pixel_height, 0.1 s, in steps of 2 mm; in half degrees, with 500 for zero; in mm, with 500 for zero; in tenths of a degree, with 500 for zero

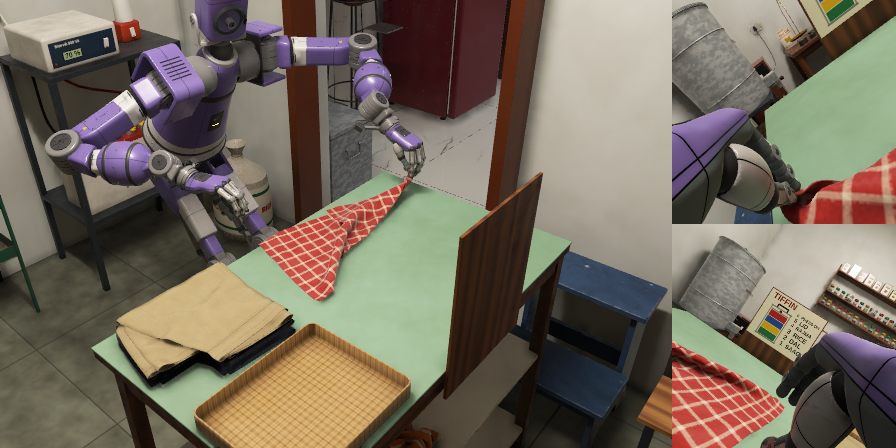R -268 857 1398, 53 81 -26, 69 -59 -41, 41, tips 15 19 124, 21 75 126, 4 75 125, -12 75 121. L 202 893 1660, 20 96 -17, -72 27 64, 0, tips 14 -44 124, 22 -51 126, 6 -50 127, -12 -47 122. Base. Camera 1766, -1 54 84, 100 2 0

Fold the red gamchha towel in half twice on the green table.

R236203459496497497499t500500500i500500500m500500500r500500500 L410171437500500500500t506466481i496521489m499513493r500500500
